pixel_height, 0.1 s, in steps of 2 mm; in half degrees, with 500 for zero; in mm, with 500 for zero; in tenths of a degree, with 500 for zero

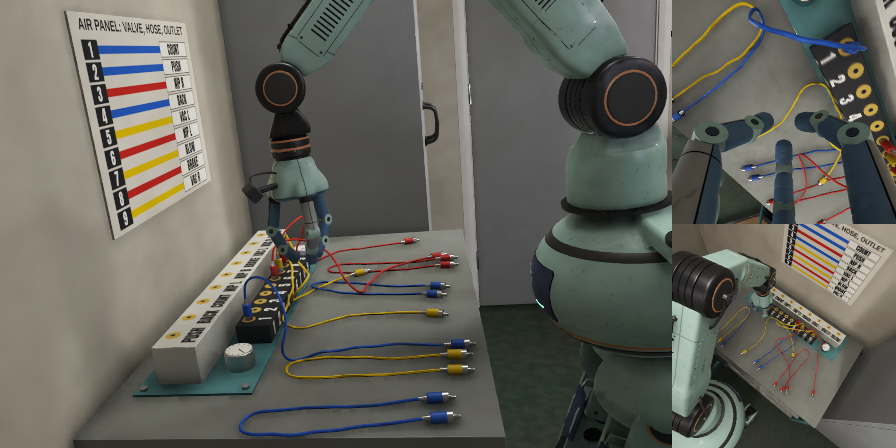R -76 284 897, 3 100 -4, -34 5 94, 25, tips 0 -20 147, 17 10 147, -18 10 147. Base. Camera 1271, -3 26 96, 99 11 0

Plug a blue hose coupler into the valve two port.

R322266489493463496500t500499500i500500500m500500500
